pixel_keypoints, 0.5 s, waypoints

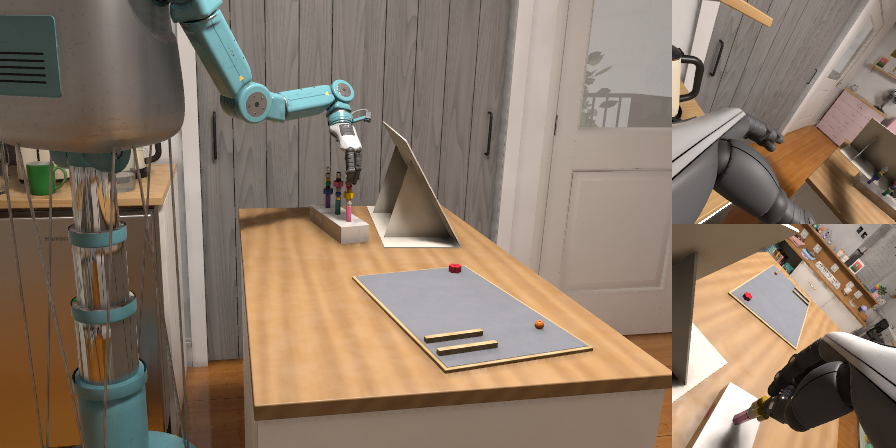R 36 -113 1561, -2 96 26, 21 26 -94, 6, tips 18 38 124, 23 55 124, 6 62 126. L -679 -326 1745, 84 47 -26, -36 12 -93, 96, tips 15 12 123, 21 -106 124, 4 -106 125. Base. Camera 463, 2 -96 -27

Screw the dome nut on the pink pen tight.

R515360500507430499518433500t499495500i500507501m500503499 L228299500t500500500 B500500500
